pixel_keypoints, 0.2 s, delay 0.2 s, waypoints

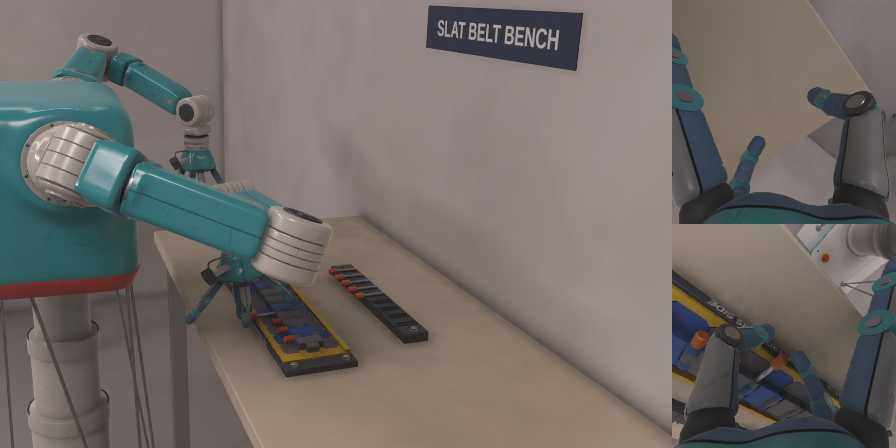R -166 166 1372, 5 96 28, -31 -25 92, 28, tips 0 -21 123, 95 0 110, 0 20 123, -96 0 109. L -330 -58 1837, -2 96 29, -93 8 -35, 62, tips 0 37 123, 97 0 108, 0 -38 123, -96 0 108. Base. Camera 586, 3 -96 -29

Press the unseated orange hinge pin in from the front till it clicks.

R409540500417642498413631496t500501500i502500498m500500500r500500500 L361389500346464500379461500t500500500i500500500m500500500r500500500 B501500500
